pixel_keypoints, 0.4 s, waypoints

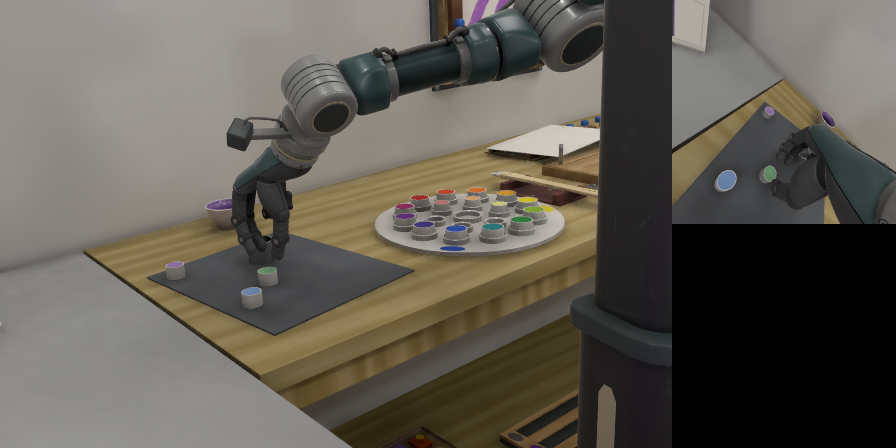R -90 28 961, 7 95 31, -70 -17 69, 26, tips 15 26 124, 24 67 125, 6 68 125, -10 40 66, -22 39 60. Base. Camera 372, -7 -95 -31

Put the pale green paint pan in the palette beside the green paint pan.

R422424505442563506422553503t500500500i500500500m500500500r500500500l500500500 B500500500
